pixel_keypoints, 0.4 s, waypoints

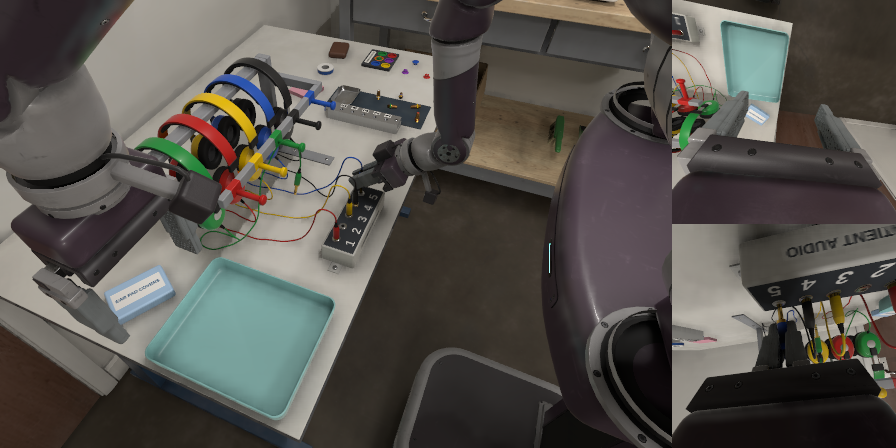R 47 -95 850, -69 21 69, -38 71 -59, 11. L -173 53 377, 2 65 76, -41 70 -59, 94. Base. Camera 673, -1 -65 -76

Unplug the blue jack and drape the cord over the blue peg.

R575339396525370403522379410 L255447498271662499354518499 B500500500
